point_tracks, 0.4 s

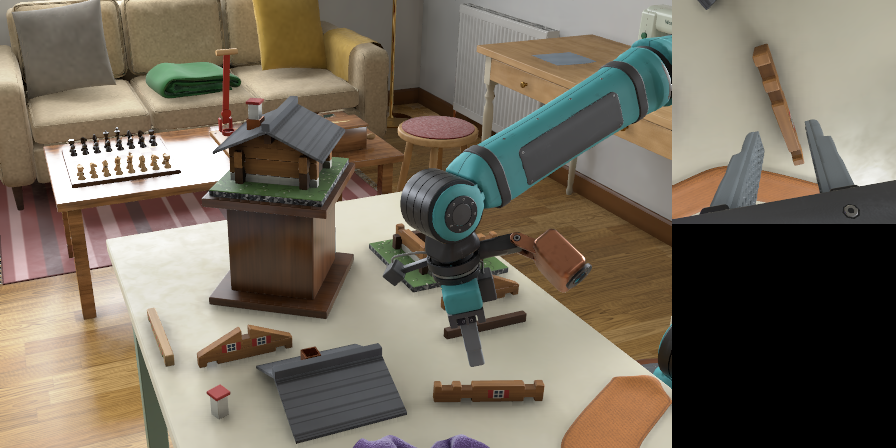R 192 172 1116, 25 88 41, 3 -43 90, 36. Base. Camera 713, 0 -91 -42
0: (455.9, 273.2, 1.067)
1: (475.1, 358.2, 1.090)
2: (470.0, 335.4, 1.141)
base: (0.000, 0.000, 0.000)

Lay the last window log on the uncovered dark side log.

0: (456.0, 290.7, 1.072)
1: (477.7, 373.9, 1.096)
2: (470.6, 350.4, 1.147)
